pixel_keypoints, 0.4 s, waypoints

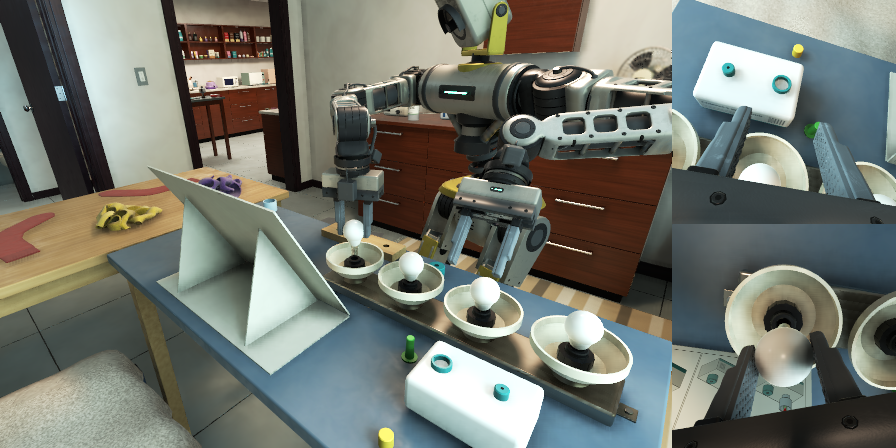R 37 11 751, 4 92 40, 94 10 -34, 43. L 202 54 536, -41 89 -20, -78 -22 58, 53. Base. Camera 450, -4 -92 -40

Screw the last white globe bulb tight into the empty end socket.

R516429508503511506530515509 L663447500 B500500500
